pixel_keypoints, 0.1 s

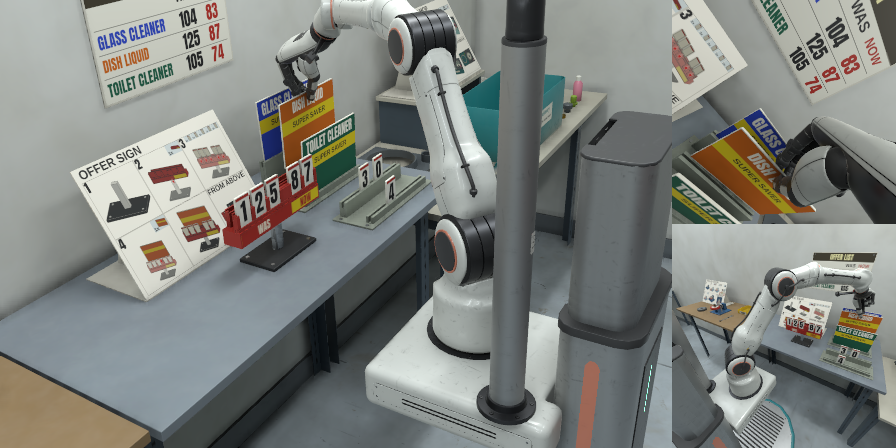R -75 -332 1816, 17 65 74, -85 -29 45, 0, tips 21 56 177, 33 76 178, 9 77 178, -14 60 80, -31 59 73. Base. Camera 1626, -7 -89 -46

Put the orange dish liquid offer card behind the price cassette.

R460246500t502518494i499491497m499493497r500502499l500500499 B500500500
